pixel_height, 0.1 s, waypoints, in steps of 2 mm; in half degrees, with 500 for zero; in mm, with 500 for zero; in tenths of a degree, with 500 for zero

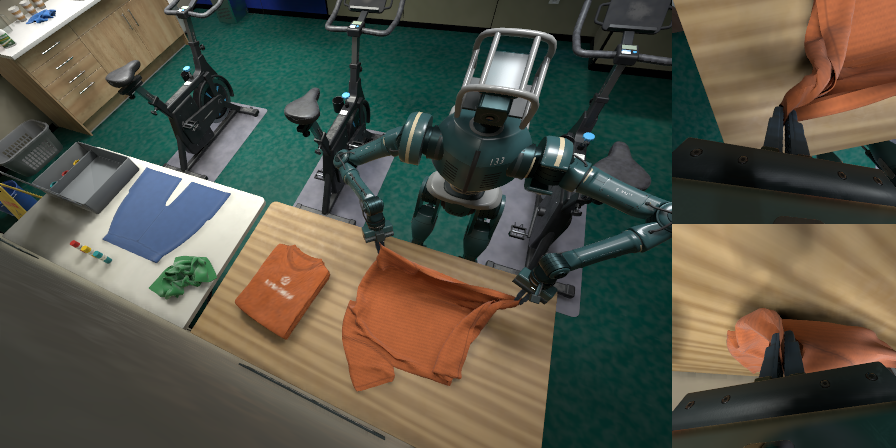R 32 1130 556, 9 90 -43, 97 2 24, 4. L 491 1132 342, -17 97 -17, -67 1 74, 5. Base. Camera 2079, -11 85 52, 99 13 0

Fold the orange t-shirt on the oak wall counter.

R382247462506493501502 L518294460505502493499 B500500500
